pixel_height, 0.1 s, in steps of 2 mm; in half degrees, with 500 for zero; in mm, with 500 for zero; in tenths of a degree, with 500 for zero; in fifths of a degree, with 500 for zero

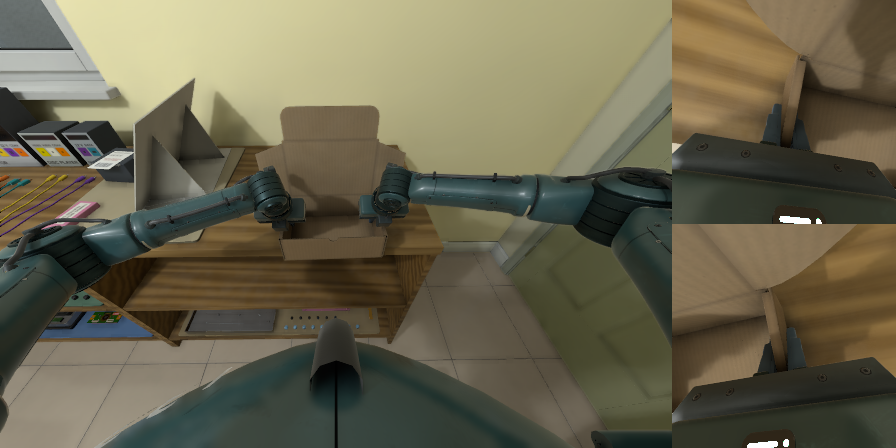R 110 434 459, -2 87 50, 100 0 4, 10. L -130 431 441, -2 86 50, 100 0 4, 9. Base. Head 0 45. Camera 1262, 0 71 71, 100 0 0

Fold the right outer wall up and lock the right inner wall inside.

R374223403500500500498 L288224411499502500491 B500500500
